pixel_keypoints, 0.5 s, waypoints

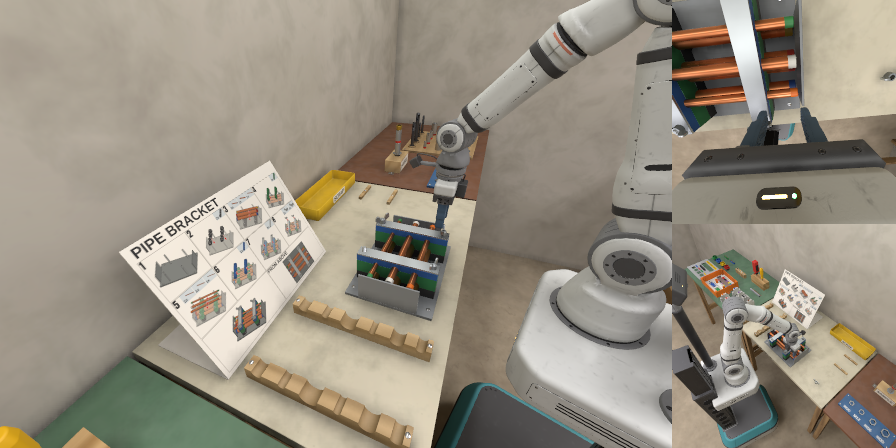R 282 -16 820, 3 84 55, 44 -50 74, 47. Base. Camera 558, -4 -84 -54

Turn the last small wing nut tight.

R624433477615504481616487478 B499500500
